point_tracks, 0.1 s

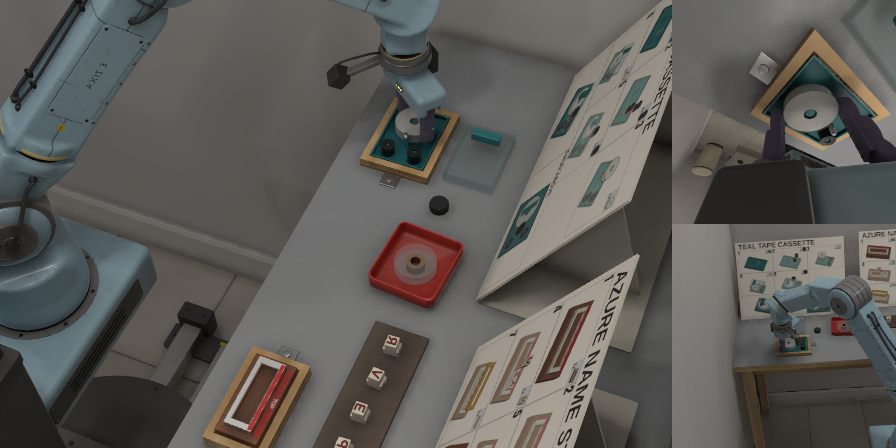R 96 -162 1546, 6 62 78, 44 69 -58, 53. Camera 1146, -6 -62 -78
0: (403.5, 40.9, 1.452)
1: (392.5, 89.4, 1.567)
2: (417.7, 122.3, 1.525)

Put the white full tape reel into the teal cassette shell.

0: (403.5, 41.9, 1.453)
1: (394.3, 92.3, 1.565)
2: (415.8, 121.1, 1.529)
